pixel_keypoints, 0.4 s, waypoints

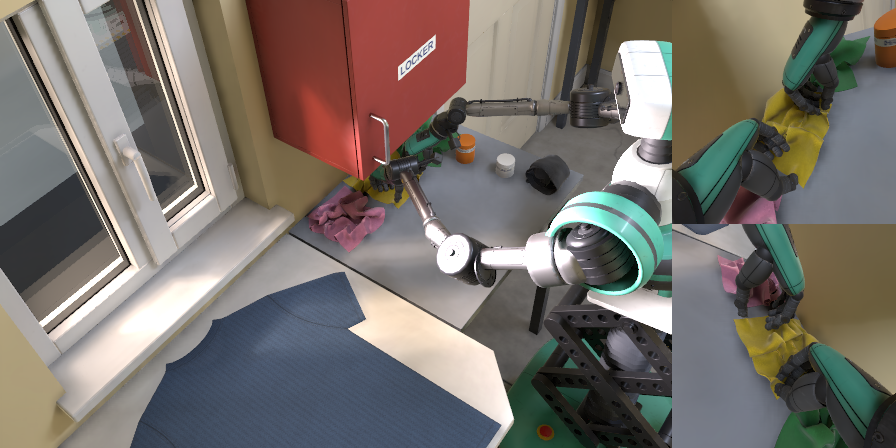R 232 -151 2011, 7 67 74, -100 5 5, 0, tips 17 43 123, 22 58 126, 3 56 125, -12 50 122, -27 52 109. L 157 -87 1937, 9 65 76, 34 69 -63, 34, tips 15 -22 124, 21 -71 126, 4 -71 126, -13 -72 122, -28 -74 110. Base. Camera 2169, -9 -67 -73

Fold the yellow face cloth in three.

R581372501583420501576421501t504535478i498475488m501488493r500500500l500500500 L554403501561462499550439502t500507500i500494500m500494500r500495500l500495499 B500500500
